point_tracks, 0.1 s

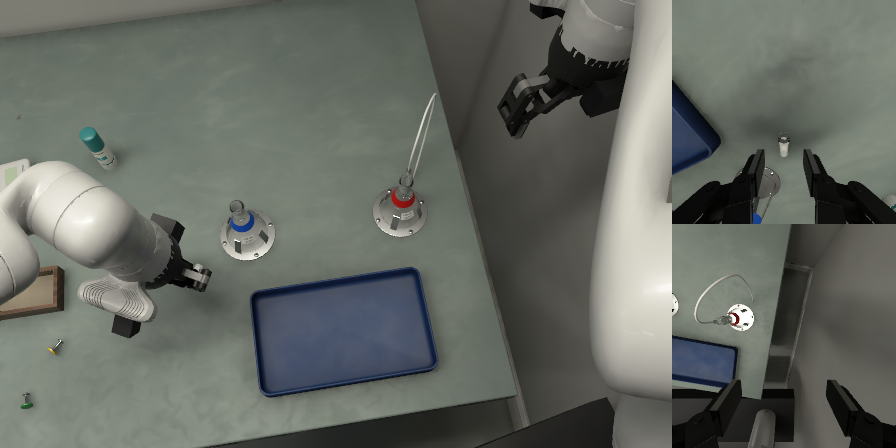R 247 -124 698, 1 38 93, 94 -32 12, 85. L -220 71 850, 5 26 96, -95 -30 13, 42. Camera 886, -1 -38 -93
0: (591.7, 46.1, 0.586)
1: (510.2, 127.8, 0.691)
2: (593.5, 100.2, 0.704)
10: (146.3, 255.8, 0.734)
11: (156.1, 267.2, 0.854)
12: (197.2, 281.0, 0.846)

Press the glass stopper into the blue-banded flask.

0: (591.6, 46.1, 0.586)
1: (510.1, 127.8, 0.692)
2: (593.5, 100.2, 0.704)
10: (149.8, 259.6, 0.747)
11: (159.0, 270.4, 0.867)
12: (199.4, 284.1, 0.859)
